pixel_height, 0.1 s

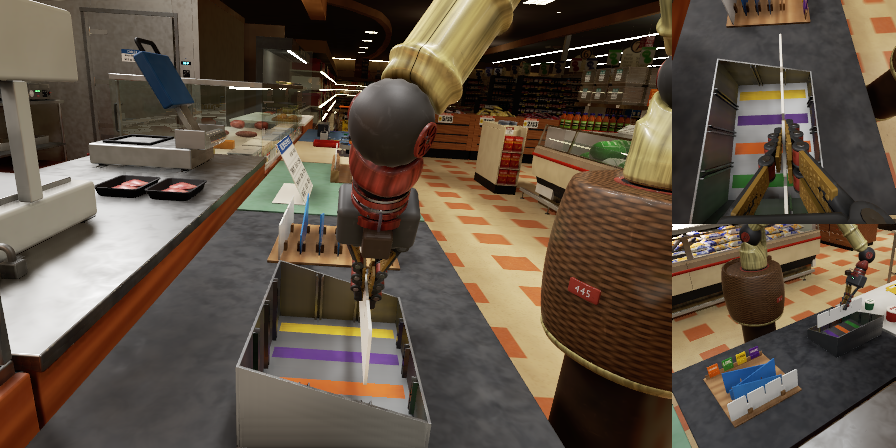R 58 269 560, 1 87 50, 100 0 -2, 3. Camera 425, 2 30 95, 100 -6 0

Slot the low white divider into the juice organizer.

R365291151500500500497
